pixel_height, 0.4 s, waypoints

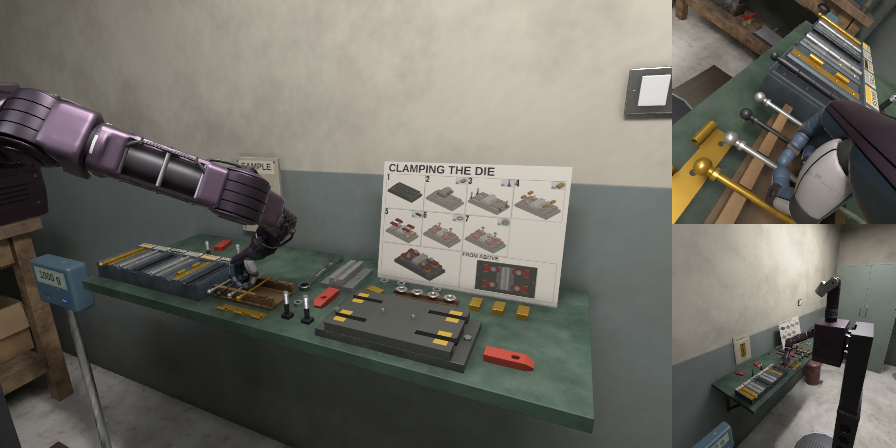R -251 444 946, -9 98 -17, -88 0 47, 0, tips 14 31 90, 16 44 92, 6 36 58, -9 34 52, -18 33 47. Base. Camera 469, -1 29 96, 100 5 0

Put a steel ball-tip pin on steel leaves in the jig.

R238279047t500502499i500497499m500500500r500500500l500500500 B500500500
